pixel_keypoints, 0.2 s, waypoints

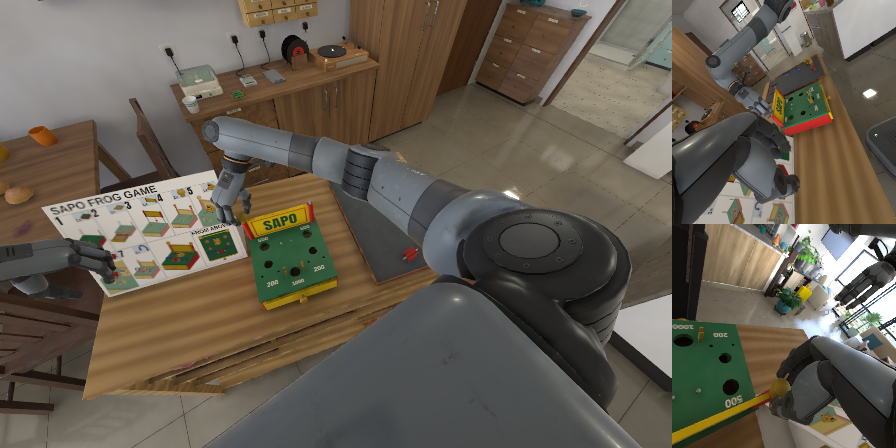R -272 -24 686, -1 58 81, -50 70 -51, 27, tips 17 24 123, 25 68 124, 6 66 125, -13 41 66. L -468 114 458, 1 60 80, -73 56 -40, 35, tips 17 -21 123, 26 -72 125, 6 -73 124, -15 -73 121. Base. Head -33 54. Camera 1596, 0 -59 -81

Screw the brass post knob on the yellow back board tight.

R388442498409480494399493503t500499500i500493500m500492500r500500499 L189541500t500500500i500500500m500500500r500500500 B500500500 E500500
